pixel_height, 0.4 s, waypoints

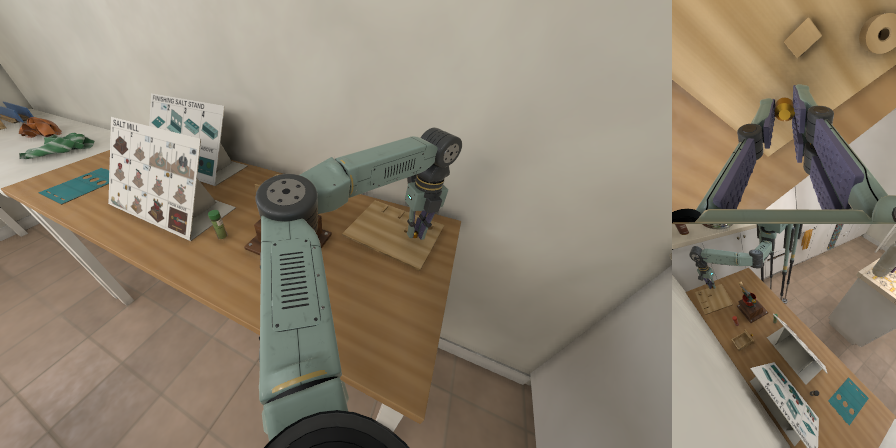R 224 473 530, 0 100 1, 97 0 23, 16. Base. Camera 533, 0 64 76, 100 0 0

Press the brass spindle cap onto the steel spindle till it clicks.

R380195165517483498485 B500500500
